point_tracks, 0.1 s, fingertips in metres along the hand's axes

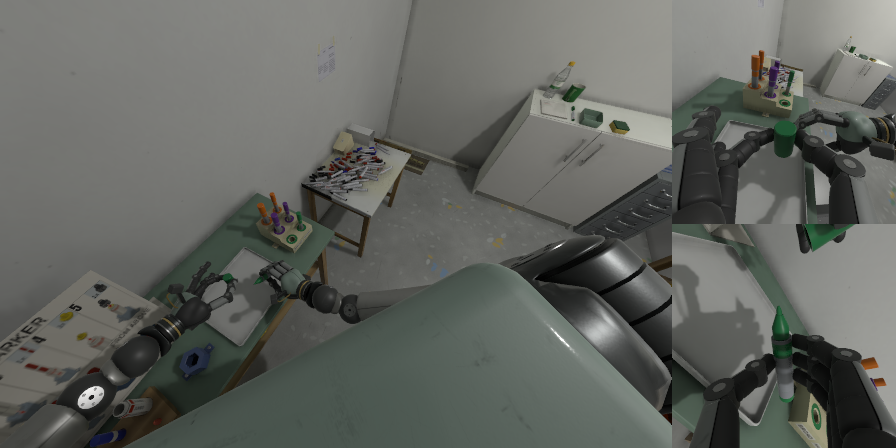R -222 171 752, -83 -17 53, -3 -94 -35, 15, tips 0 -17 144, 23 15 146, 0 15 146, -23 15 146. L -310 162 641, 44 -48 76, 90 27 -35, 18, tips 0 19 145, 23 -78 146, 0 -16 146, -23 -77 146. Base. Camera 806, 0 -57 -82
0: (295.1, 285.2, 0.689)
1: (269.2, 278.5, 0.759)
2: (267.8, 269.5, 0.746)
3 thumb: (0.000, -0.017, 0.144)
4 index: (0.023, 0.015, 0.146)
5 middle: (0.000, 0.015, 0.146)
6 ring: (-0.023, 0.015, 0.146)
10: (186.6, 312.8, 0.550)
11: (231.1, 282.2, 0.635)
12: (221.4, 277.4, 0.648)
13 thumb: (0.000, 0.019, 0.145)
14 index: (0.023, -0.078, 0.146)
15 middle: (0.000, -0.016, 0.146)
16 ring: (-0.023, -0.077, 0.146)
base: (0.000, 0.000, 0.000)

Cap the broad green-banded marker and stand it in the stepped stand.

0: (297.2, 281.4, 0.704)
1: (269.3, 272.7, 0.762)
2: (270.8, 266.7, 0.762)
3 thumb: (0.000, 0.009, 0.130)
4 index: (0.023, 0.001, 0.141)
5 middle: (0.000, 0.001, 0.140)
6 ring: (-0.023, 0.000, 0.140)
10: (202.6, 292.4, 0.576)
11: (241.4, 264.9, 0.663)
12: (235.8, 262.4, 0.671)
13 thumb: (0.000, 0.000, 0.137)
15 middle: (0.000, 0.014, 0.131)
16 ring: (-0.023, -0.078, 0.146)
base: (0.000, 0.000, -0.001)
